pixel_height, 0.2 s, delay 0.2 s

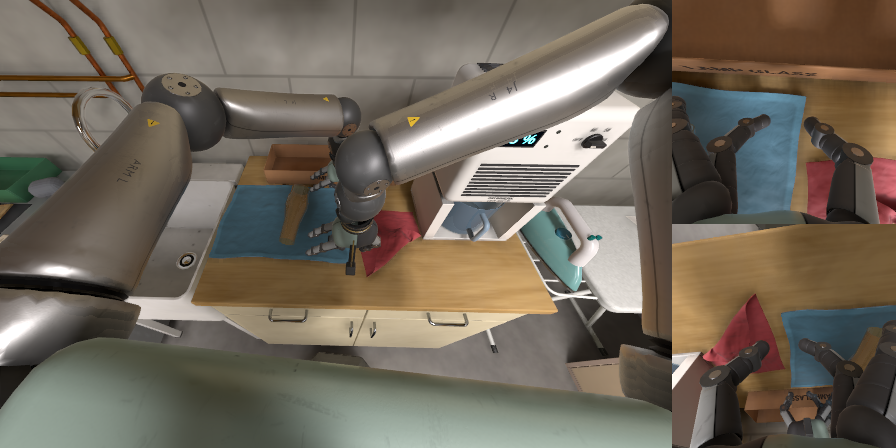R 40 479 280, 2 98 19, -100 1 6, 34, tips 0 -26 145, 23 103 129, 0 25 146, -23 103 129. L 22 543 559, 2 94 33, 100 0 -5, 39, tips 0 33 145, 23 -102 129, 0 -24 146, -23 -102 129. Base. Head 6 54. Camera 597, 0 81 59, 100 0 0

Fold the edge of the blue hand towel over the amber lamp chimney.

R345248071500500500500t500500500i500501500m500500501r500501500 L341188039500500500486t500490498i500502503m500512497r500502501 B500500500
